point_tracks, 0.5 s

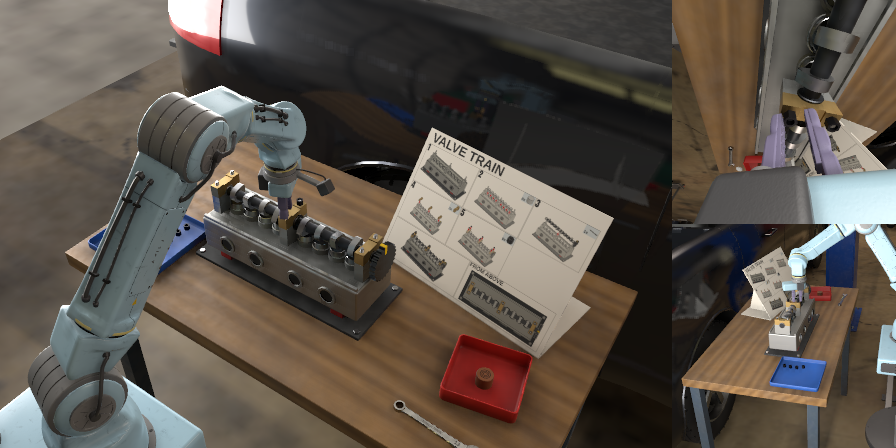R -102 -25 1336, 1 77 64, 17 -63 75, 21. Base. Camera 1030, 0 -77 -64
0: (279.6, 160.3, 1.259)
1: (281.1, 217.0, 1.321)
2: (285.9, 204.1, 1.352)
base: (0.000, 0.000, 0.000)

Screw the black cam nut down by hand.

0: (279.6, 160.2, 1.259)
1: (282.4, 213.5, 1.329)
2: (284.6, 207.2, 1.344)
